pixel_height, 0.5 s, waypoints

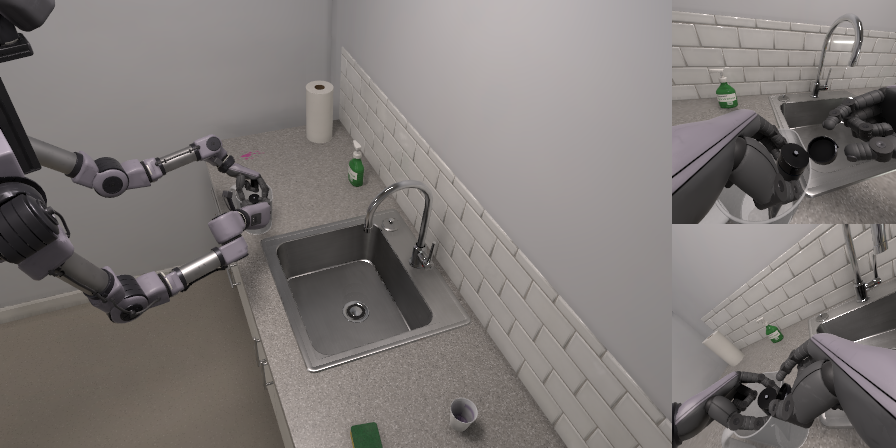R -224 1036 1199, -27 41 87, 96 15 23, 14, tips 15 26 125, 22 67 126, 5 44 74, -11 40 66, -27 38 59. L -235 1091 1264, 22 80 -56, -93 -1 -37, 36, tips 15 -20 124, 23 -70 126, 5 -71 125, -12 -43 56, -28 -41 51. Base. Camera 1221, 2 68 73, 100 -3 0

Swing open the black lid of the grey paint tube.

R245201232500500500510t500494500i501506500m500500499r500499499l500500500 L253196146500500500509t500505500i500495500m500495500r500500500l500500500 B500500500
